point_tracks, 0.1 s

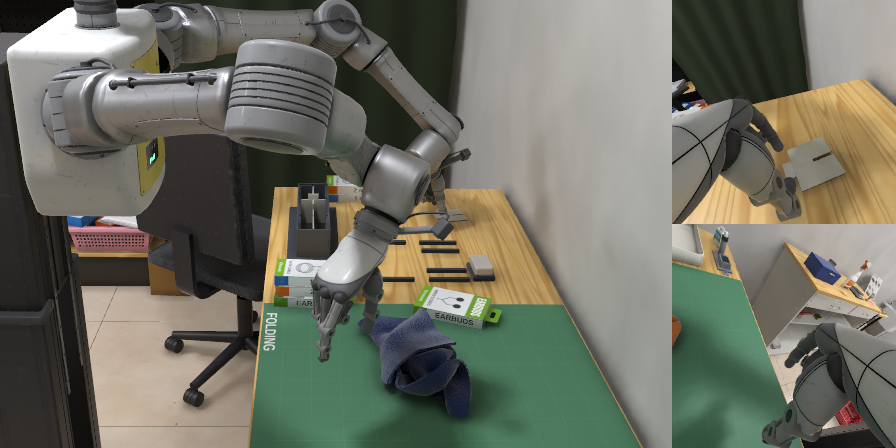R 17 159 1116, -3 90 42, -70 29 -66, 53, tips 11 4 134, 16 99 135, 7 47 80, -11 44 71. L 248 -38 1935, 31 82 48, 24 42 -88, 22, tips 15 -24 122, 17 -78 123, 7 -47 80, -11 -44 71. Base. Camera 1636, 2 -90 -43
0: (350.7, 261.2, 1.065)
1: (365.1, 327.7, 1.140)
2: (329.1, 347.6, 1.092)
3: (0.011, 0.004, 0.134)
4: (0.016, 0.099, 0.135)
5: (0.007, 0.047, 0.080)
6: (-0.011, 0.044, 0.071)
10: (424.6, 164.7, 1.877)
11: (440.7, 210.8, 1.916)
12: (434.4, 203.7, 1.953)
13: (0.015, -0.024, 0.122)
14: (0.017, -0.078, 0.123)
15: (0.007, -0.047, 0.080)
16: (-0.011, -0.044, 0.071)
base: (0.000, 0.000, 0.000)

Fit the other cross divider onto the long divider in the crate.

0: (350.8, 261.4, 1.065)
1: (365.2, 327.9, 1.140)
2: (329.2, 347.7, 1.092)
4: (0.016, 0.098, 0.135)
10: (424.8, 165.5, 1.878)
11: (440.7, 211.4, 1.917)
12: (434.6, 204.5, 1.953)
13: (0.016, -0.026, 0.122)
14: (0.017, -0.076, 0.123)
